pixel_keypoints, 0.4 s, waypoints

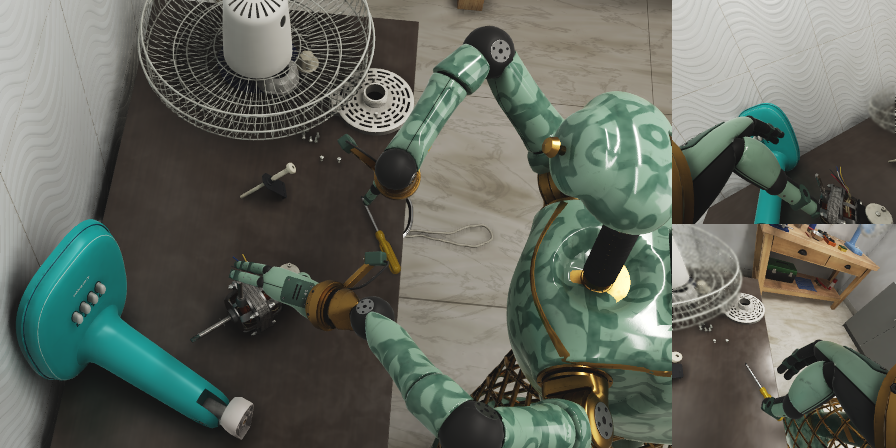R 68 -47 1713, -42 43 80, 70 -41 59, 37, tips 13 15 105, 18 64 105, 3 65 105. L -88 76 1550, -27 -2 96, 92 29 27, 81, tips 13 10 103, 18 -89 104, 3 -89 105. Camera 1615, 3 -50 -86

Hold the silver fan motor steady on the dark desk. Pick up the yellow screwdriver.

R568436508540503518570487507t500500500i500500500m500499500 L453548528464604518407542531
